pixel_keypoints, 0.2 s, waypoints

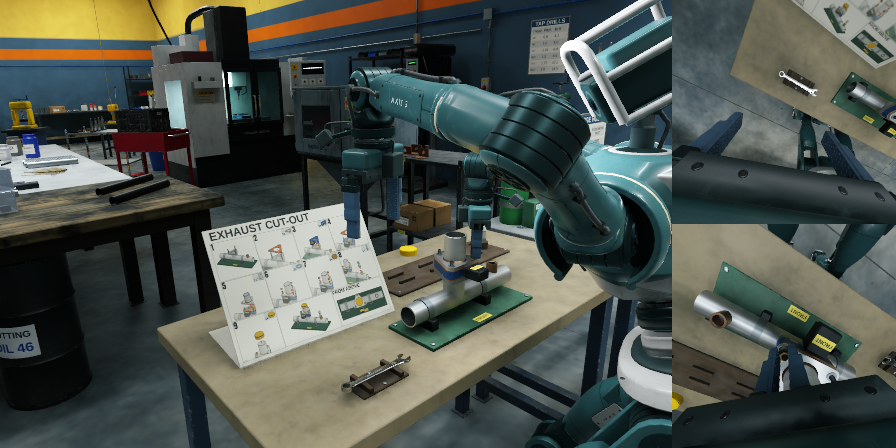R 336 67 1152, 3 96 27, -17 27 -95, 12. L 63 -5 782, 4 96 28, 60 -25 76, 110. Base. Camera 554, -4 -96 -28

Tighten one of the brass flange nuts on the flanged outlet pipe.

R640468499639538494635542504 L536384500 B500500500
